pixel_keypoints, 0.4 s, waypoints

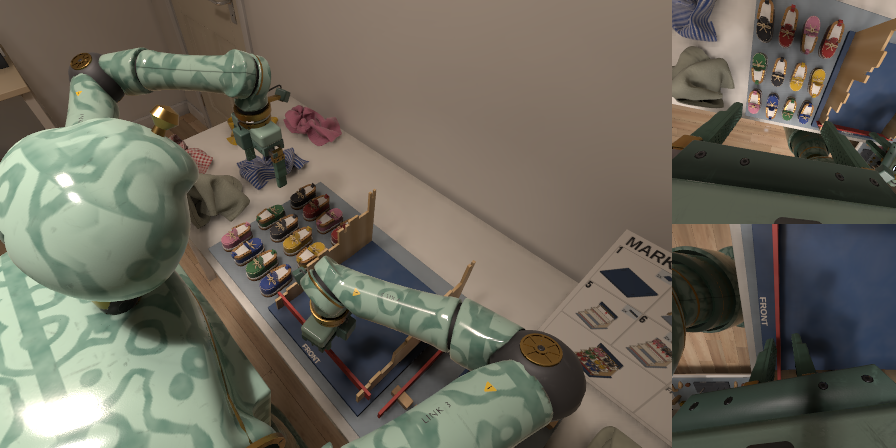R -10 226 726, 0 63 78, 59 -63 51, 23. L -155 -124 797, 2 65 76, 66 56 -50, 110. Base. Camera 799, -2 -65 -76

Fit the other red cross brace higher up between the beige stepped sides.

R535650422536708425532673436 L419344500
